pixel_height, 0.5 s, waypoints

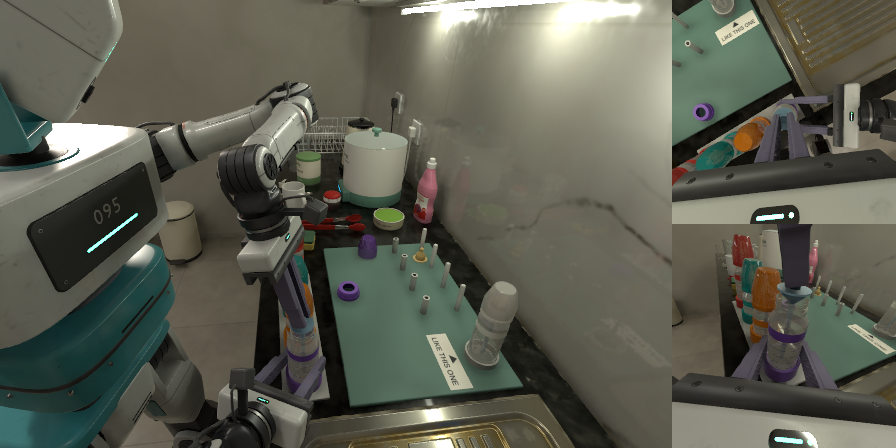R -45 532 404, 32 36 88, 94 0 -34, 54. L -49 418 404, 24 97 -6, -22 0 -98, 12. Base. Camera 589, 1 51 86, 100 -3 0

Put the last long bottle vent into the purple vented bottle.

R303359056499500500490 L299319161500500500512 B500500500
